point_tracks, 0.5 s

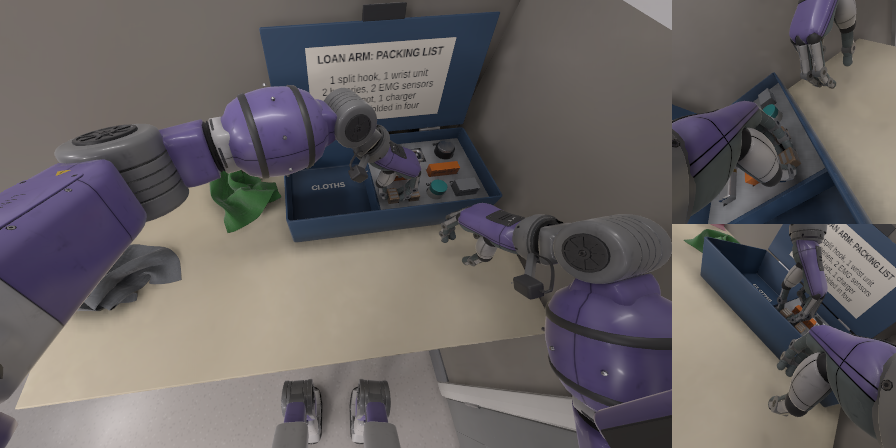R 235 45 486, 0 49 87, -43 -79 45, 38, tips 15 20 125, 24 74 125, 6 73 126, -10 40 66. L 125 -66 554, 1 49 87, -99 13 -7, 19, tips 15 -31 124, 24 -65 125, 6 -64 125, -10 -43 56. Base. Head 0 60. Camera 1287, 0 -50 -87
0: (490.8, 213.7, 0.381)
1: (467.4, 259.3, 0.473)
2: (448.0, 234.3, 0.499)
3: (0.015, 0.020, 0.125)
4: (0.024, 0.074, 0.125)
5: (0.006, 0.073, 0.126)
6: (-0.010, 0.040, 0.066)
10: (405.0, 152.7, 0.449)
11: (383.6, 194.2, 0.552)
12: (400.7, 192.0, 0.555)
13: (0.015, -0.031, 0.124)
14: (0.024, -0.065, 0.125)
15: (0.006, -0.064, 0.125)
16: (-0.010, -0.043, 0.056)
base: (0.000, 0.000, 0.000)
head: (-0.001, 1.049)

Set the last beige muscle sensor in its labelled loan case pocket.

0: (490.8, 213.6, 0.382)
1: (467.5, 259.3, 0.473)
2: (448.0, 234.2, 0.499)
6: (-0.010, 0.041, 0.065)
10: (405.0, 152.6, 0.449)
11: (382.1, 194.3, 0.552)
12: (402.1, 191.7, 0.555)
13: (0.015, -0.028, 0.124)
14: (0.024, -0.068, 0.125)
15: (0.006, -0.068, 0.125)
